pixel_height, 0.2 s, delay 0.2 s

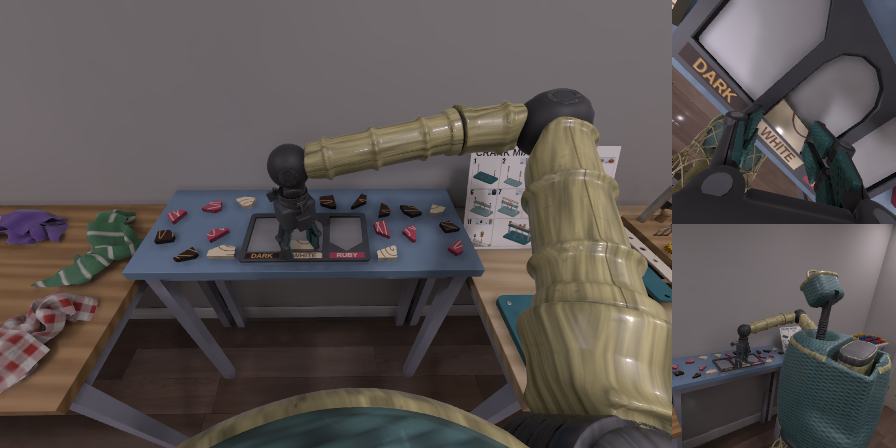R -92 528 476, 0 100 0, 83 0 56, 62. Head -16 44. Camera 565, 0 69 72, 100 0 0

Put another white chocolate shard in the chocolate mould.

R304235064500508500489
